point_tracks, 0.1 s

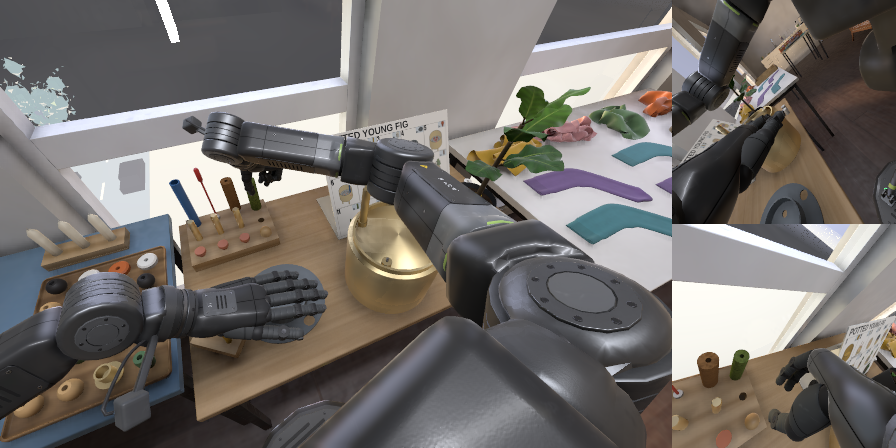R -195 -97 704, -19 63 75, 45 -62 64, 32, tips 15 23 124, 24 70 125, 6 70 125, -10 40 66, -21 39 59. L -110 175 456, 21 57 79, -91 41 -5, 29, tips 56 -104 75, 27 -143 97, 4 -153 102, -17 -145 97, -40 -123 85. Base. Head -38 48. Camera 681, 2 -65 -76
0: (256.4, 144.0, 0.614)
1: (250.6, 190.0, 0.688)
2: (263.6, 178.9, 0.721)
3: (0.015, 0.023, 0.124)
4: (0.024, 0.070, 0.125)
5: (0.006, 0.070, 0.125)
6: (-0.010, 0.040, 0.066)
7: (-0.021, 0.039, 0.059)
10: (229.6, 306.5, 0.361)
11: (253.1, 337.8, 0.455)
12: (281.2, 324.6, 0.457)
13: (0.056, -0.104, 0.075)
14: (0.027, -0.143, 0.097)
15: (0.004, -0.153, 0.102)
16: (-0.017, -0.145, 0.097)
17: (-0.040, -0.123, 0.085)
base: (0.000, 0.000, 0.000)
head: (-0.663, 0.837)

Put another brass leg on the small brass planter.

0: (234.1, 156.5, 0.643)
1: (232.2, 198.3, 0.721)
2: (245.4, 186.7, 0.752)
3: (0.015, 0.024, 0.124)
6: (-0.010, 0.040, 0.065)
7: (-0.022, 0.039, 0.060)
10: (229.5, 306.3, 0.361)
11: (253.1, 337.7, 0.455)
12: (281.1, 324.6, 0.457)
16: (-0.017, -0.145, 0.098)
